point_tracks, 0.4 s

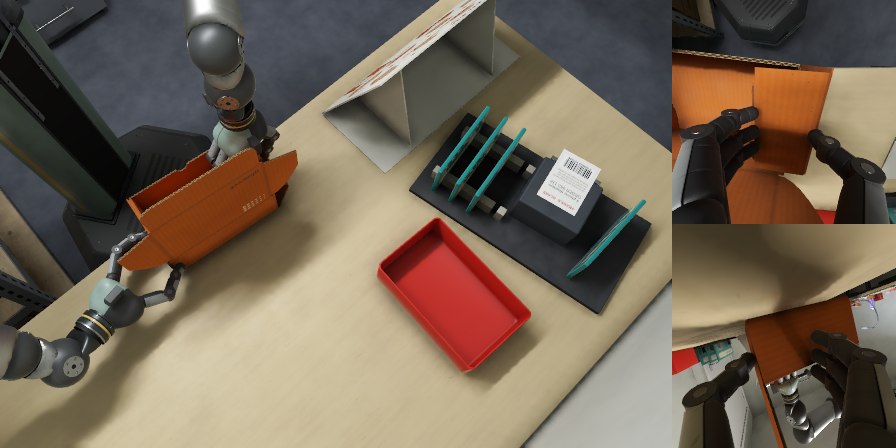R -323 61 1007, 47 -69 56, -83 -56 0, 63, tips 0 -42 145, 23 39 147, 0 38 146, -23 39 147. L -165 -115 1038, -3 40 91, 79 -55 27, 55, tips 0 37 143, 23 -37 146, 0 -36 146, -23 -36 145. Base. Camera 1838, -1 -35 -94
0: (112.0, 306.9, 0.940)
1: (176.5, 269.1, 1.007)
2: (139.0, 243.4, 1.007)
3: (0.000, -0.042, 0.145)
4: (0.023, 0.039, 0.147)
5: (0.000, 0.038, 0.146)
6: (-0.023, 0.039, 0.147)
10: (238.9, 125.6, 0.928)
11: (263.7, 151.5, 1.048)
12: (230.6, 172.2, 1.028)
13: (0.000, 0.037, 0.143)
14: (0.023, -0.037, 0.146)
15: (0.000, -0.036, 0.146)
16: (-0.023, -0.036, 0.145)
base: (0.000, 0.000, 0.000)

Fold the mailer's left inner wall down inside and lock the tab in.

0: (114.5, 309.2, 0.942)
1: (178.3, 270.9, 1.008)
2: (141.6, 245.8, 1.008)
3: (0.000, -0.041, 0.145)
10: (243.1, 127.4, 0.930)
11: (257.4, 158.8, 1.044)
12: (242.2, 168.3, 1.035)
13: (0.000, 0.009, 0.137)
14: (0.023, -0.024, 0.144)
15: (0.000, -0.023, 0.144)
16: (-0.023, -0.023, 0.144)
base: (0.000, -0.001, -0.002)
